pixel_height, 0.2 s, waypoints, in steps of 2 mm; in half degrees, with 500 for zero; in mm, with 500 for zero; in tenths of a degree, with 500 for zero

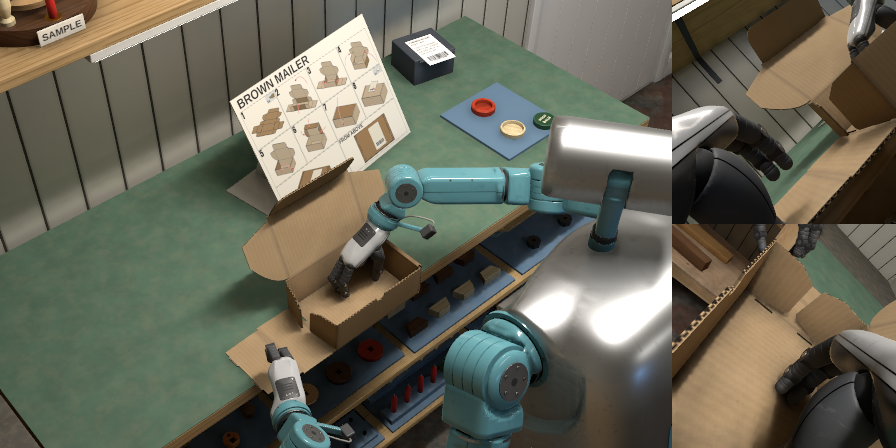R 37 1400 1287, -1 100 1, -85 0 -53, 57, tips 15 11 125, 21 83 125, 4 83 125. L -107 1388 1048, -19 76 62, 22 65 -73, 57, tips 15 -11 124, 21 -82 125, 4 -83 125. Base. Camera 2197, 0 69 72, 100 1 0

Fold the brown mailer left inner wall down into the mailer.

R361287391501499498498t500503499i499499500m499504501 L279378398503500500501t500500500i500500500m500500500 B500501500
